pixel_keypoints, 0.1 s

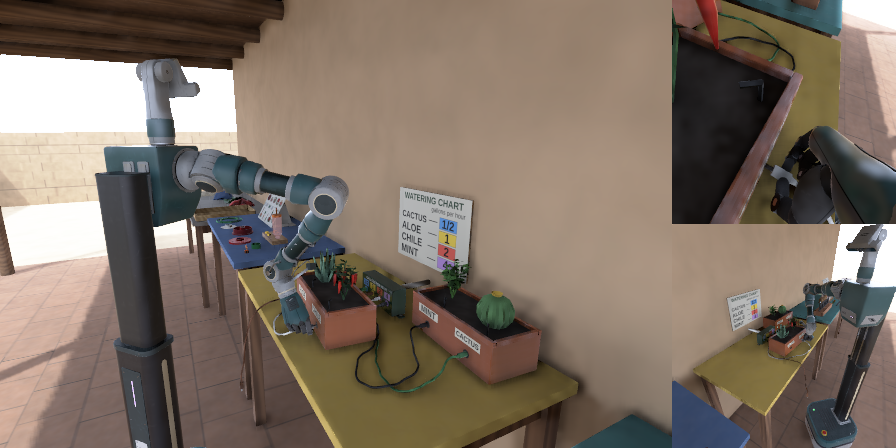R -89 343 1175, 24 81 54, 33 45 -83, 1, tips 18 34 106, 18 56 108, 7 44 63, -10 42 56, -22 42 51. Base. Camera 626, -1 -97 -23

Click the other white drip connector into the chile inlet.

R462617500472653496472657503t502515492i504484490m500500500r500500500l501499501 B500500500
